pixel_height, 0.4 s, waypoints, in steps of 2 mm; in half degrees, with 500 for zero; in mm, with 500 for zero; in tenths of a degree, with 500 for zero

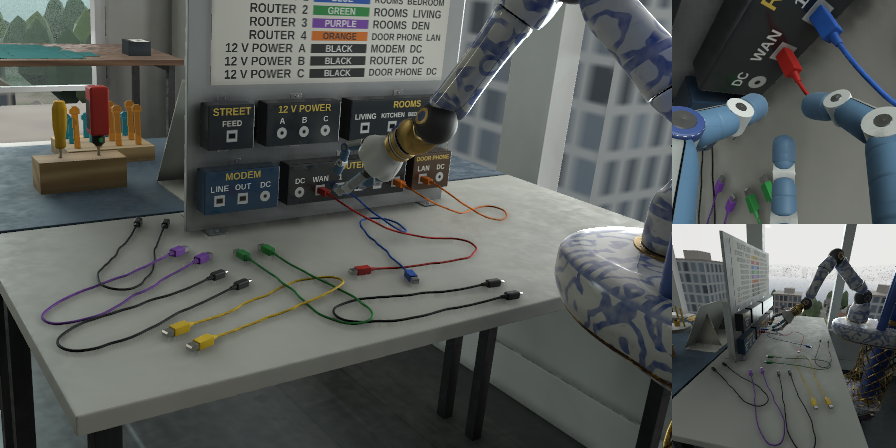R 44 397 1453, -59 60 54, 45 80 -39, 29, tips 0 -22 147, 20 11 146, -21 12 147. Base. Camera 1315, 2 32 95, 100 -7 0

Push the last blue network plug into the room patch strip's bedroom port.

R354177467497446498499t500499500i500501499m501499500 B500500500
